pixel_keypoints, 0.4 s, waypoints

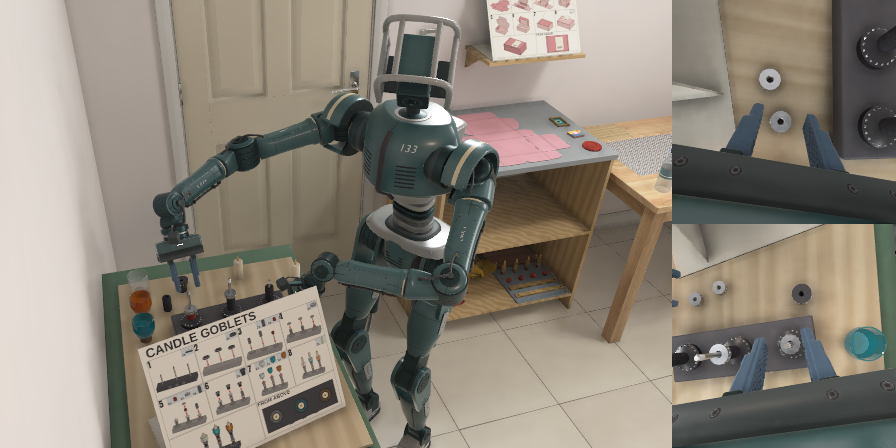R -377 154 1700, 20 97 13, -90 23 -38, 38. L -135 261 1720, -52 75 40, -20 -56 80, 45. Base. Camera 2115, 3 -83 -56

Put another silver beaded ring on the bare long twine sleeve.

R341520500 L470623519446658518450684519 B500500500
